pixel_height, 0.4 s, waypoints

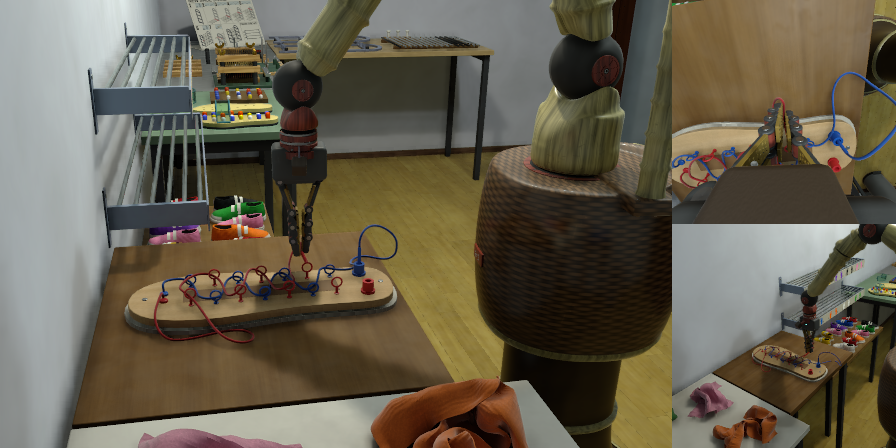R -59 495 1159, 1 100 0, 99 -1 10, 2. Camera 556, 0 37 93, 100 -1 0

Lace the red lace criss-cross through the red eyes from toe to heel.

R302249055500500500498
